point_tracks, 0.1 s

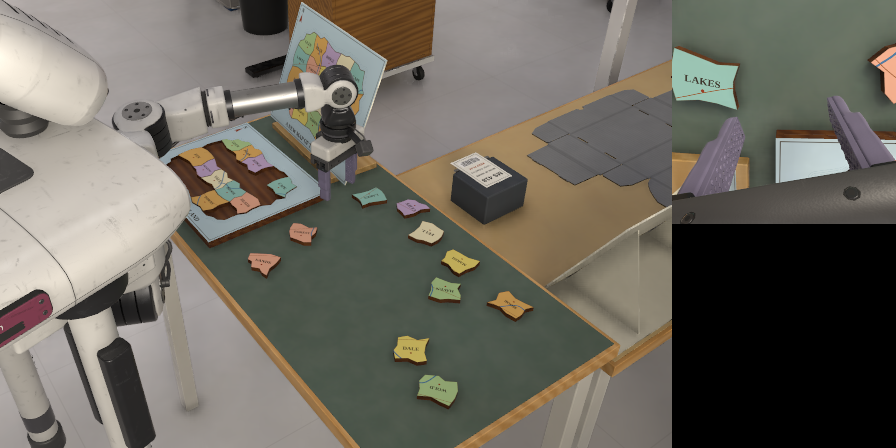R 4 -79 1564, 0 78 63, -65 48 -59, 68. Base. Camera 973, -1 -78 -62
0: (337.0, 133.6, 1.489)
1: (350.7, 174.6, 1.590)
2: (322.8, 193.9, 1.538)
base: (0.000, 0.000, 0.000)

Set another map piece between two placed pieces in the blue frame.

0: (367.0, 142.0, 1.465)
1: (379.0, 183.2, 1.566)
2: (351.7, 203.1, 1.513)
